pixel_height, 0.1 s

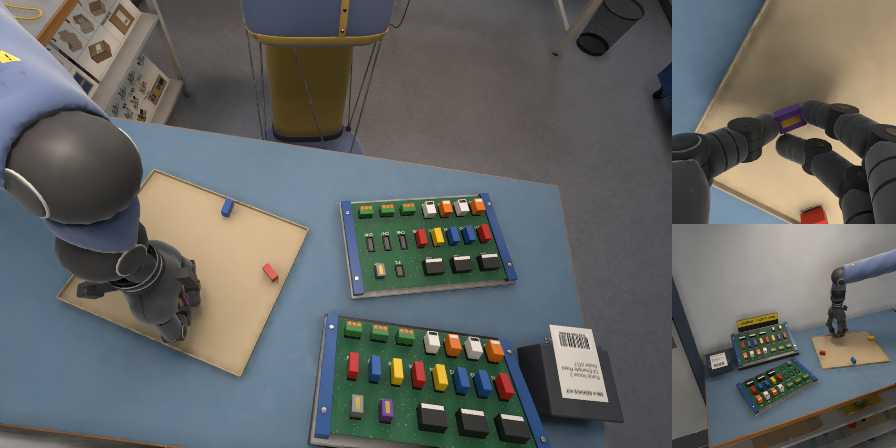R -203 600 128, 0 100 -1, -16 1 99, 6, tips 0 -15 175, 15 22 179, -15 4 172. Camera 657, 8 90 43, 100 -9 0

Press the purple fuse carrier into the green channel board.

R182302066500500500494t500513495i500478492m500500500
